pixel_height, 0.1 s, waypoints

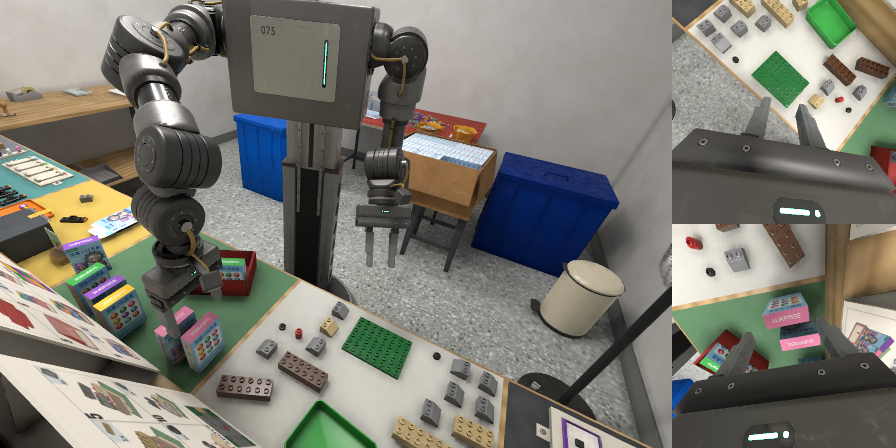R -213 460 364, 0 100 1, -45 1 -89, 86. L 132 434 496, 2 81 -59, -100 -1 -4, 36. Base. Camera 592, 5 57 82, 100 -8 0

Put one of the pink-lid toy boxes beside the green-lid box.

R194312132499500500500 L379260159500501500500 B500500500
